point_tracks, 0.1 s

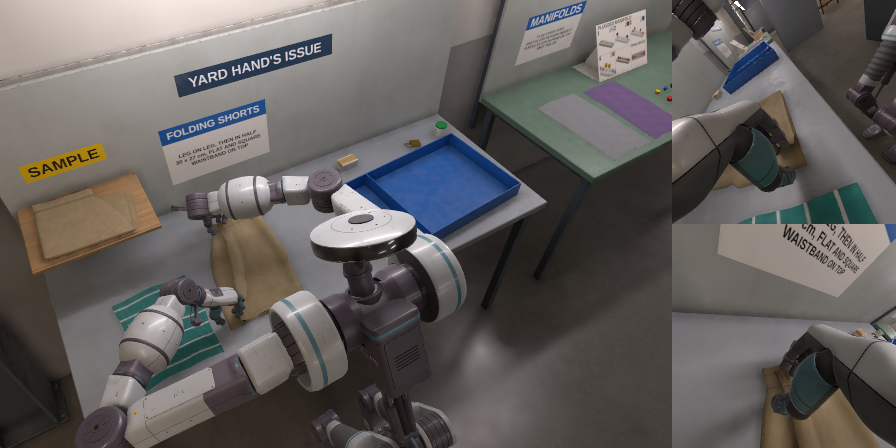R -464 5 1982, -2 68 73, 26 -70 66, 44, tips 21 26 153, 30 90 154, 6 91 154. L -357 310 1704, 1 66 75, -81 45 -39, 33, tips 21 -32 154, 30 -85 155, 6 -85 155. Base. Camera 2328, 2 -68 -73
0: (210.8, 202.3, 1.894)
1: (212.1, 230.2, 1.960)
2: (219.0, 218.6, 2.003)
3: (0.021, 0.026, 0.153)
4: (0.030, 0.090, 0.154)
5: (0.006, 0.091, 0.154)
10: (222.1, 295.9, 1.614)
11: (221.2, 319.9, 1.694)
12: (235.2, 311.7, 1.714)
13: (0.021, -0.032, 0.154)
14: (0.030, -0.085, 0.155)
15: (0.006, -0.085, 0.155)
base: (0.000, 0.000, 0.000)

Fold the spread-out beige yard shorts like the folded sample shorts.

0: (209.4, 202.8, 1.889)
1: (211.3, 231.1, 1.954)
2: (217.3, 218.7, 2.000)
3: (0.021, 0.024, 0.153)
4: (0.030, 0.092, 0.154)
5: (0.006, 0.093, 0.154)
10: (218.4, 297.2, 1.609)
11: (216.6, 321.9, 1.687)
12: (232.0, 313.0, 1.710)
13: (0.021, -0.028, 0.154)
14: (0.030, -0.088, 0.155)
15: (0.006, -0.089, 0.155)
